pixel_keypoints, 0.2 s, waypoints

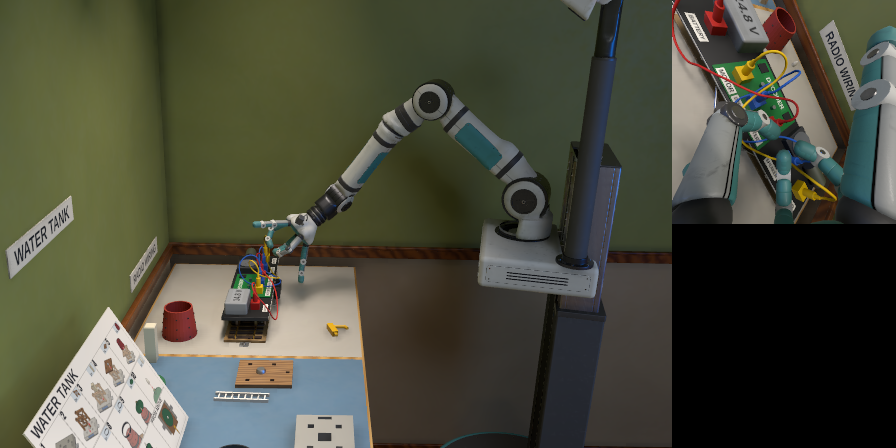R -185 82 2043, -77 63 -8, -33 -28 90, 24, tips 0 -20 133, 113 -37 129, 12 16 133, -12 16 132, -111 -36 131. Base. Camera 902, 3 -94 -33

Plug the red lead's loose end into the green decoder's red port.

R479480498450526502447520498t500500500i500500500m500500500r499501500l498499498
